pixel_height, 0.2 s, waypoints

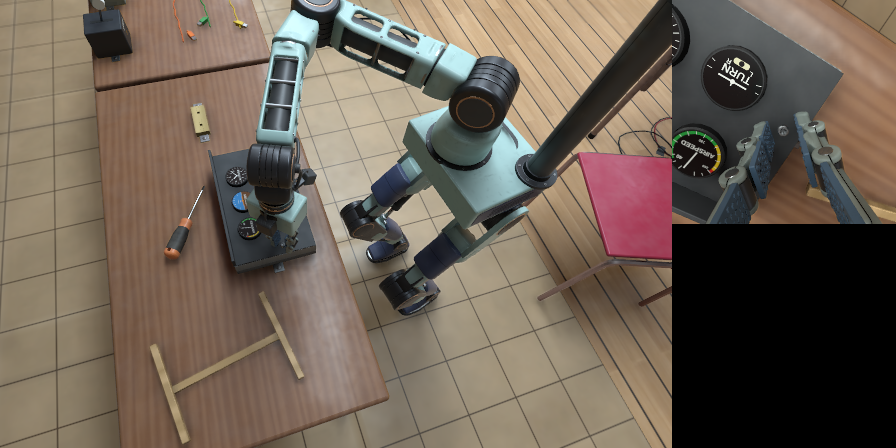R -69 802 368, 0 100 0, 89 0 -45, 24. Base. Camera 874, 5 89 46, 100 -6 0

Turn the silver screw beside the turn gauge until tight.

R282241071500500500490 B500500500
